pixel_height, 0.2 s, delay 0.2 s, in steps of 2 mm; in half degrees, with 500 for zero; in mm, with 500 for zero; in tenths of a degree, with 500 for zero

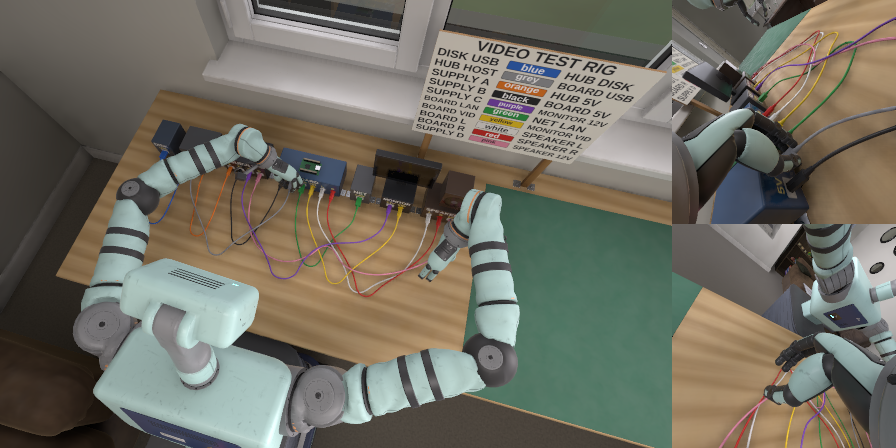R 223 889 246, 0 100 0, -74 0 -67, 30, tips 13 18 104, 20 60 105, 6 61 105. L -146 995 525, 4 100 -2, -97 4 26, 11, tips 14 -26 105, 21 -47 106, 6 -52 107. Base. Camera 1792, -1 93 38, 100 1 0

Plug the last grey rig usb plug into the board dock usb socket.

R433268451500500500501t500500500i500500500m500500500 L290186397500500500509t500506500i501491500m500493499 B500500500
